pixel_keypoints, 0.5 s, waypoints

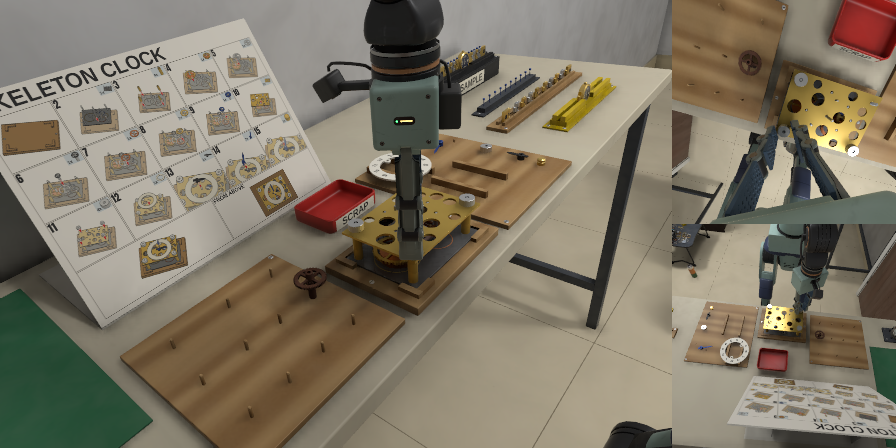R 85 10 568, 11 84 53, 16 -55 82, 26. Base. Camera 396, -11 -84 -53

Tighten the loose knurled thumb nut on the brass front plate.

R570365501593519514555505488
